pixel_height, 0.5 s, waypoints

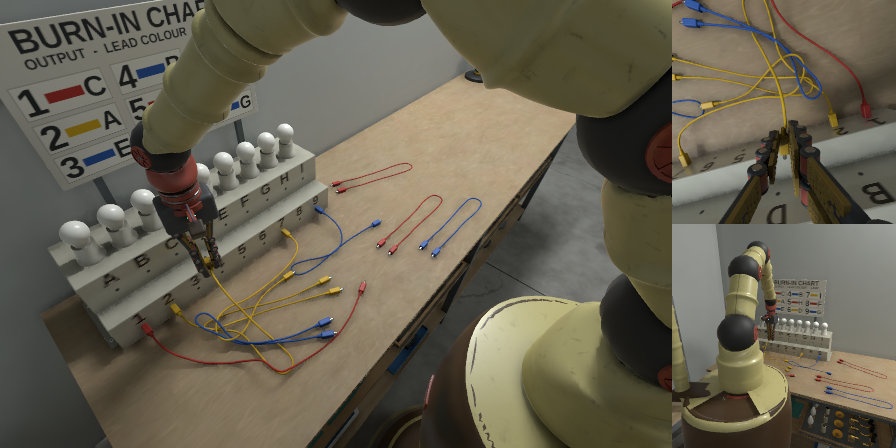R -251 552 446, 1 100 0, -83 1 -56, 12. Base. Camera 688, 2 70 72, 100 -2 0

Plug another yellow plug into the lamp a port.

R136299130502474503488 B500500500
